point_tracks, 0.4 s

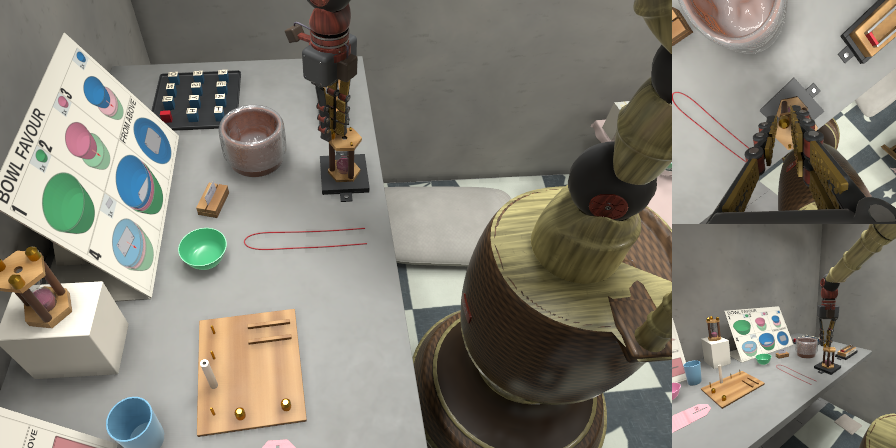R -9 -184 1019, 1 64 77, 61 -61 51, 19. Camera 801, 0 -64 -77
0: (329.3, 71.8, 0.927)
1: (323.8, 131.5, 1.009)
2: (336.3, 120.9, 1.028)

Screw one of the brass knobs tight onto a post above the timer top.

0: (329.4, 72.1, 0.926)
1: (325.8, 130.5, 1.011)
2: (334.5, 122.3, 1.026)
